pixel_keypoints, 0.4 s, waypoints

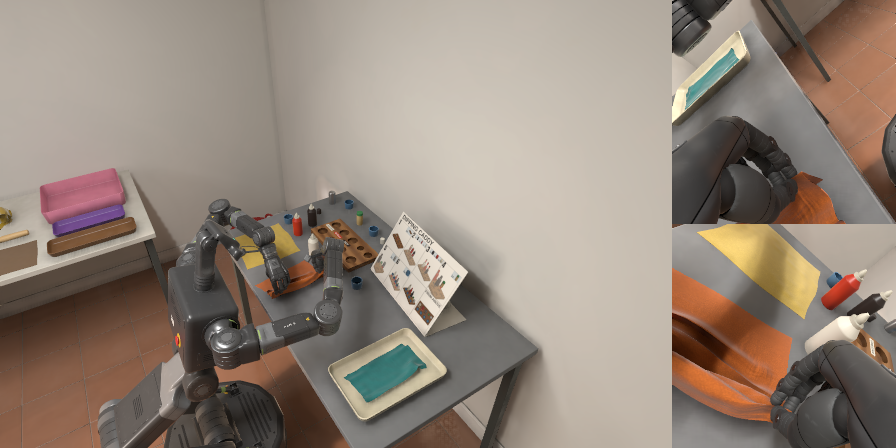R -71 197 1827, 2 81 59, -49 -51 71, 0, tips 15 43 122, 21 57 125, 4 56 124, -13 53 122, -28 54 109. L -241 265 1739, 4 82 57, -49 -48 73, 0, tips 17 -46 122, 21 -59 125, 4 -57 124, -13 -54 122, -27 -55 109. Base. Camera 1281, -2 -81 -58

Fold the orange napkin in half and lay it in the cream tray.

R481528492t502510496i499493498m500498499r500500500l500500500 L434554492t500492497i500509497m499502499r500500500l500500500 B500500500
